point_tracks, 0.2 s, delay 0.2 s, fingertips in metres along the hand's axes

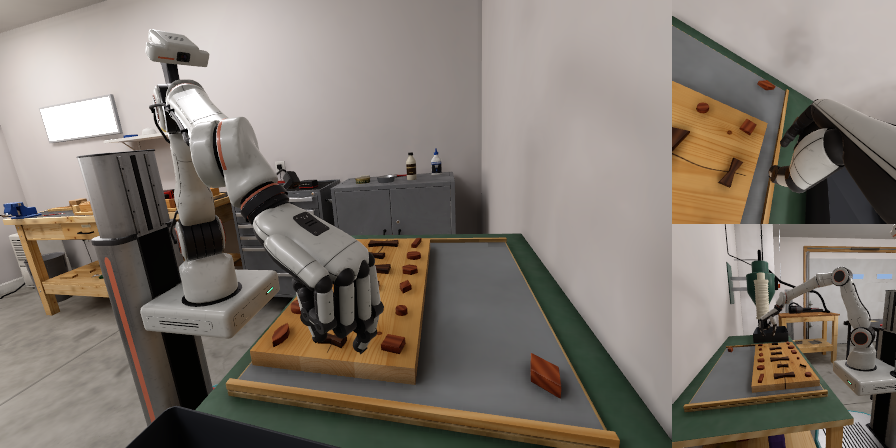R 5 153 471, 9 96 26, 87 5 -49, 24, tips 21 34 177, 22 98 178, 9 62 106, -14 57 94, -30 55 85. Base. Camera 369, -10 -96 -25
0: (330.6, 252.3, 0.440)
1: (324.6, 329.5, 0.482)
2: (352.6, 336.3, 0.460)
3 thumb: (0.021, 0.034, 0.177)
4 index: (0.022, 0.098, 0.178)
5 middle: (0.009, 0.062, 0.106)
6 ring: (-0.014, 0.057, 0.094)
7 little: (-0.030, 0.055, 0.085)
base: (0.000, 0.000, 0.000)

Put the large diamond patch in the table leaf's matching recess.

0: (403.8, 252.5, 0.435)
1: (394.3, 331.7, 0.475)
2: (425.7, 337.6, 0.453)
4 index: (0.021, 0.098, 0.178)
5 middle: (0.009, 0.062, 0.105)
